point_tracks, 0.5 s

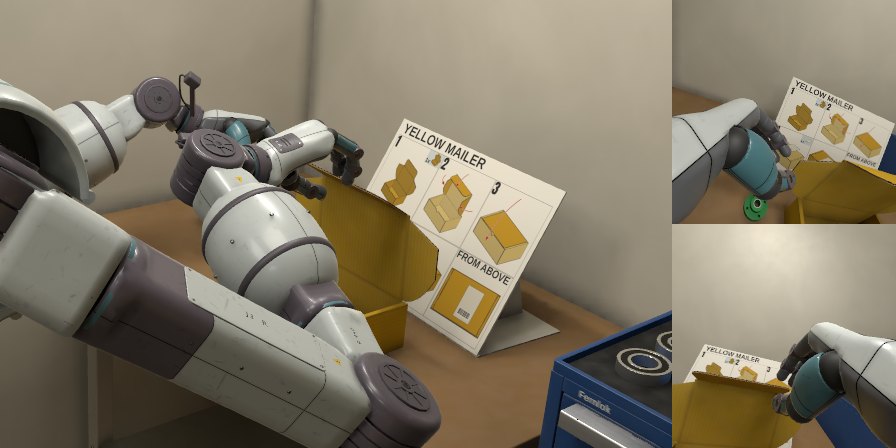R -11 -66 1673, 38 43 82, 75 -66 0, 22, tips 21 37 153, 30 79 155, 6 79 154. L -99 -89 1972, 63 75 -20, -57 28 -77, 22, tips 21 -37 153, 30 -79 154, 6 -79 154. Base. Camera 873, 7 -92 -38
0: (294.9, 139.4, 1.575)
1: (317.3, 188.5, 1.673)
2: (338.5, 169.8, 1.673)
3: (0.021, 0.037, 0.153)
4: (0.030, 0.079, 0.155)
5: (0.006, 0.079, 0.154)
10: (237.2, 122.8, 1.996)
11: (271.7, 175.5, 1.956)
12: (286.3, 169.7, 1.988)
13: (0.021, -0.037, 0.153)
14: (0.030, -0.079, 0.154)
15: (0.006, -0.079, 0.154)
base: (0.000, 0.000, 0.000)

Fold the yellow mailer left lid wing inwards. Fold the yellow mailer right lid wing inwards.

0: (370.6, 146.4, 1.549)
1: (361.4, 196.2, 1.651)
2: (387.5, 185.2, 1.657)
3: (0.021, 0.037, 0.154)
10: (237.3, 122.7, 1.996)
11: (271.7, 175.4, 1.956)
12: (286.4, 169.6, 1.988)
13: (0.022, -0.036, 0.153)
